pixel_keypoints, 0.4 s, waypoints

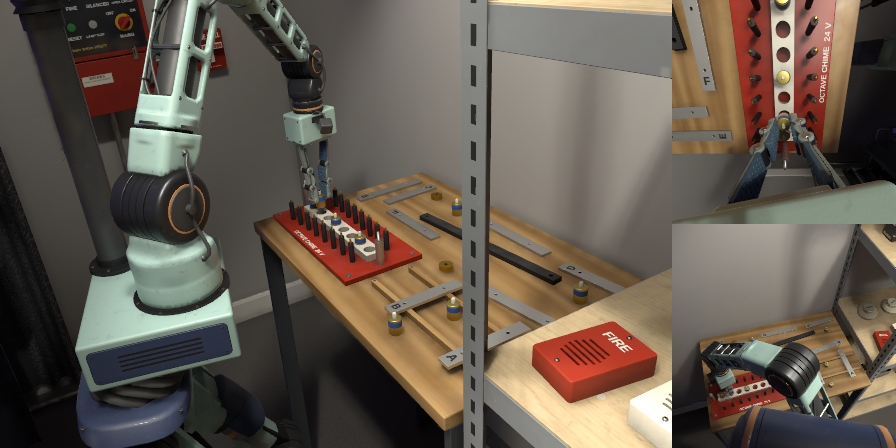R -38 -74 1302, 11 89 44, -75 36 -56, 20. Base. Camera 577, -10 -89 -44

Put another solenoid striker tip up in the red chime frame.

R475377503487450501477456505
